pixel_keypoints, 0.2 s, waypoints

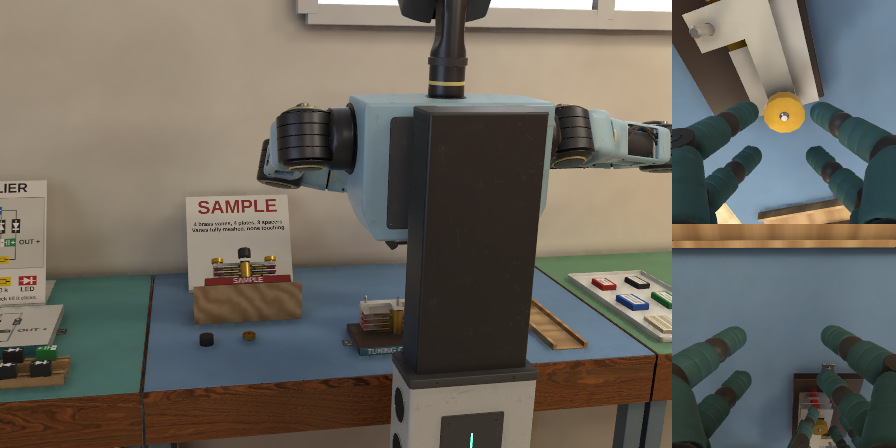R 357 66 1711, -11 96 25, 20 27 -94, 50, tips 18 -33 131, 19 33 131, -19 33 131, -19 -33 131. L 202 145 1638, 6 97 25, 11 -26 96, 34, tips 19 25 131, 19 -25 131, -19 -25 131, -19 25 131. Base. Camera 666, 2 -96 -26

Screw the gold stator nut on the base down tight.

R665465500650535502664551498i500500500m500500500r500500500 L590518503585592503598602511t500500500i500499500m500501500r500500500 B500500500
